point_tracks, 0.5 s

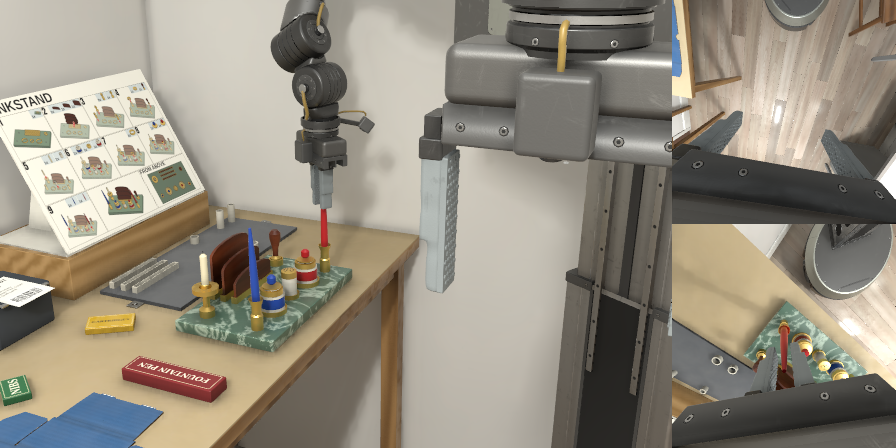R -25 -44 1398, 1 94 34, 47 30 -83, 19. L 111 31 392, 1 94 34, 90 14 -42, 110. Base. Camera 1398, -1 -94 -34
0: (319.8, 133.9, 1.357)
1: (316.2, 195.8, 1.414)
2: (326.1, 201.6, 1.382)
10: (575.8, 44.0, 0.351)
11: (692.6, 308.1, 0.365)
12: (432.0, 263.2, 0.420)
base: (0.000, 0.000, 0.000)

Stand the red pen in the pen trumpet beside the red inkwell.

0: (284.9, 95.5, 1.326)
1: (278.7, 157.8, 1.400)
2: (297.1, 168.0, 1.336)
10: (577.6, 43.4, 0.351)
11: (694.1, 307.7, 0.365)
12: (433.4, 262.6, 0.420)
